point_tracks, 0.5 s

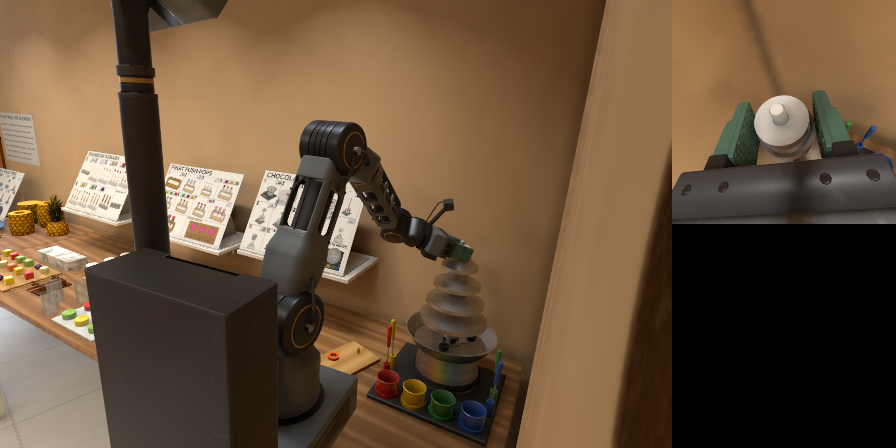R 322 67 1040, 93 34 16, 6 29 -96, 51. Base. Camera 727, 4 -96 -28
0: (418.9, 233.5, 1.021)
1: (455.9, 244.7, 1.074)
2: (465.8, 254.3, 1.007)
base: (0.000, 0.000, 0.000)

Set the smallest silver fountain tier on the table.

0: (420.2, 220.6, 1.012)
1: (458.2, 233.2, 1.060)
2: (466.8, 240.8, 1.002)
